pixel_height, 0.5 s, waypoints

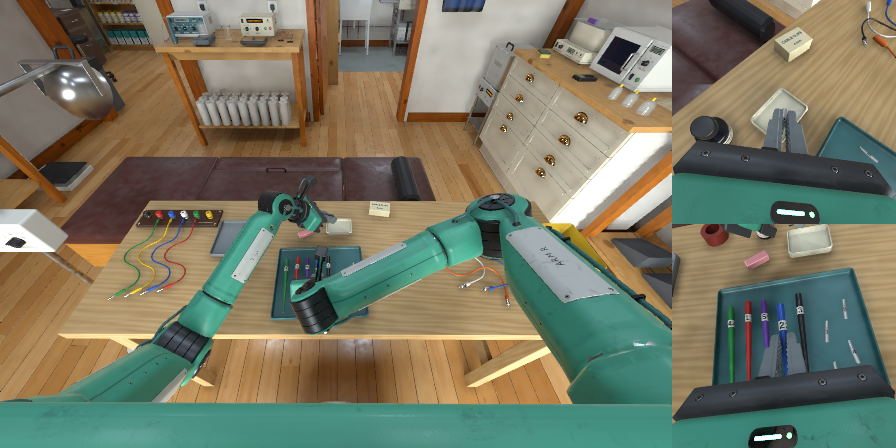R -48 604 343, -5 72 69, 100 0 7, 8. L -15 595 547, 65 65 39, 51 0 -86, 6. Camera 659, 0 75 66, 100 0 0

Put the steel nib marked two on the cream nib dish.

R316272040500500500492 L336220041500500500494
